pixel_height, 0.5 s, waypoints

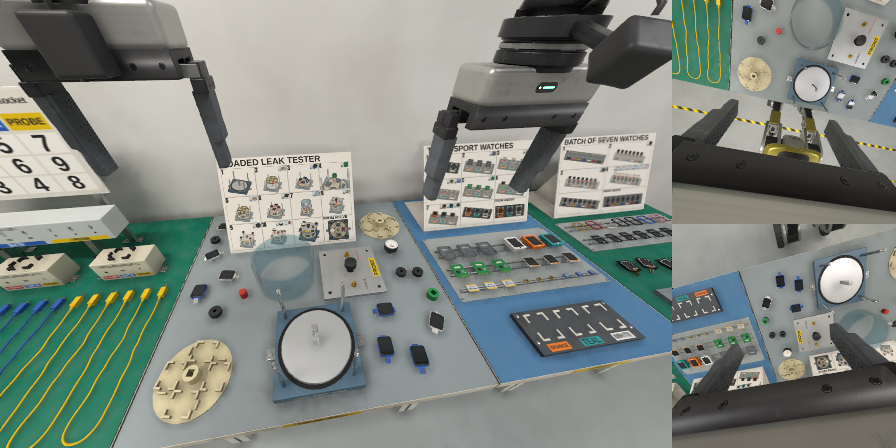R 174 139 243, 0 100 0, -99 0 -15, 110. L -185 100 230, 0 100 0, 99 0 15, 110. Base. Head -8 40. Camera 552, 0 64 77, 100 0 0

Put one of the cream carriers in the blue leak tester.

R477183413 L152266280499494497500 B500500500
